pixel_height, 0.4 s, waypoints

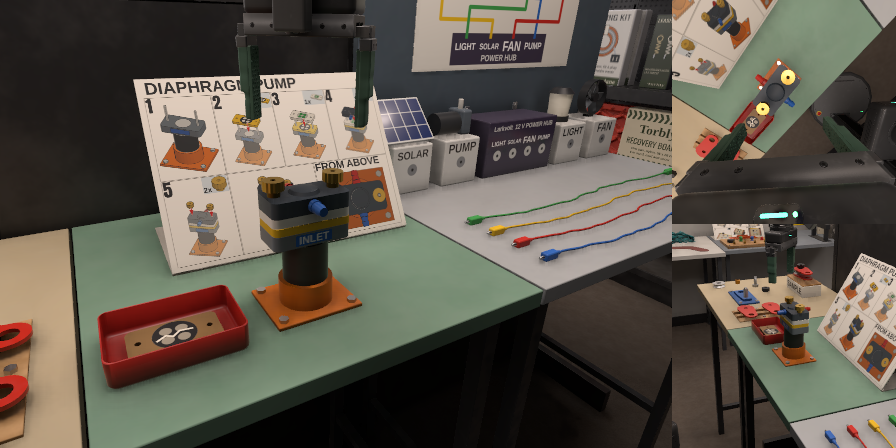R -31 80 487, 0 100 0, 96 1 -28, 110. Camera 340, 0 40 92, 100 -1 0

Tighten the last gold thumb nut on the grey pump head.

R319094277500427500500
